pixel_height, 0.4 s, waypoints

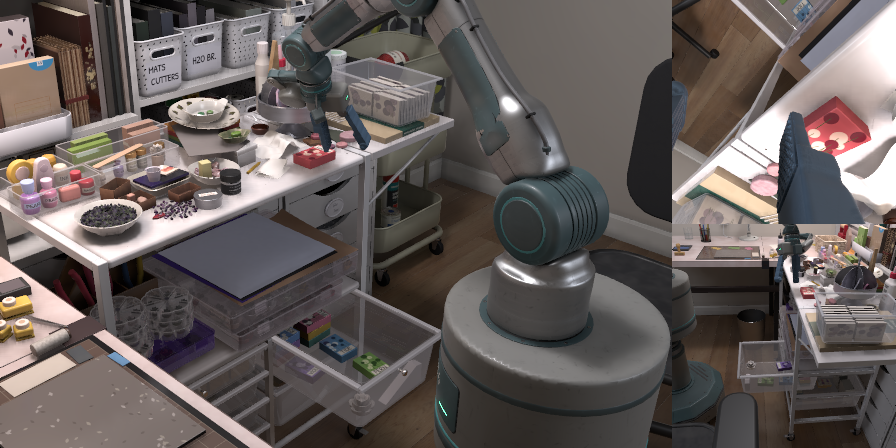R -4 634 1630, 18 93 31, -95 9 30, 72. Camera 1185, 1 45 89, 100 -2 0

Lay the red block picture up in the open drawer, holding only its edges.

R298125566504550512500
